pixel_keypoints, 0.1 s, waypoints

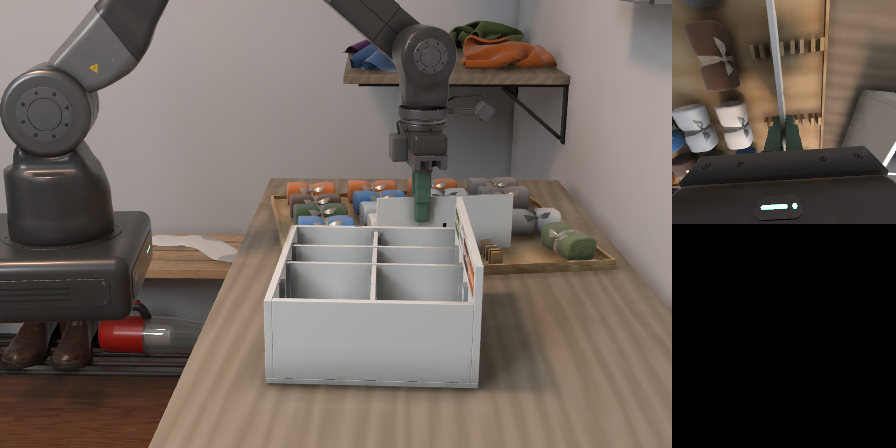R 121 -17 1296, 0 96 28, 12 27 -95, 4. Base. Camera 419, 0 -96 -28

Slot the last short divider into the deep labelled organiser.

R586312490582435489585441492 B500501500
